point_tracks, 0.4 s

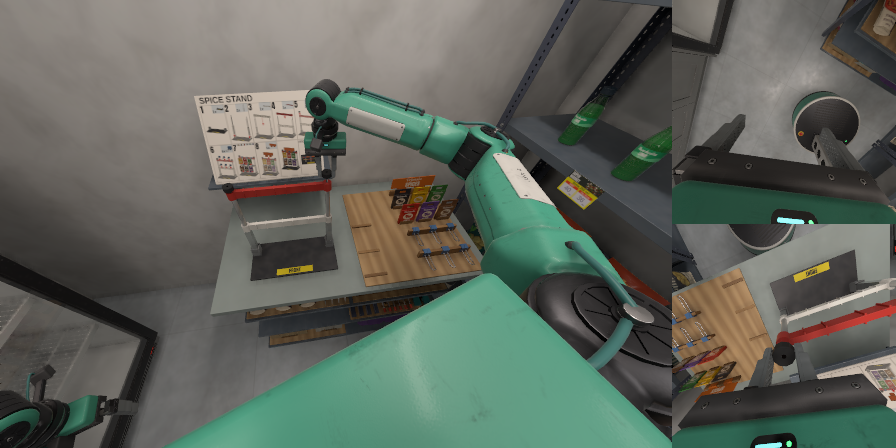R -28 -157 686, 0 65 76, -100 -1 1, 30. L -520 443 496, 0 66 75, 90 -32 29, 110. Base. Head -26 49. Camera 1653, 0 -66 -75
0: (324.3, 134.5, 0.595)
1: (333.9, 171.9, 0.686)
2: (317.5, 171.8, 0.686)
10: (47.8, 423.8, 0.406)
11: (134.0, 406.6, 0.515)
12: (63.3, 440.7, 0.477)
base: (0.000, 0.000, 0.000)
head: (-0.447, 0.850)

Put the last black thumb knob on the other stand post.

0: (325.0, 138.1, 0.604)
1: (329.2, 174.4, 0.695)
2: (322.8, 174.3, 0.695)
10: (47.7, 423.8, 0.406)
11: (133.9, 406.5, 0.515)
12: (63.3, 440.7, 0.478)
head: (-0.445, 0.852)
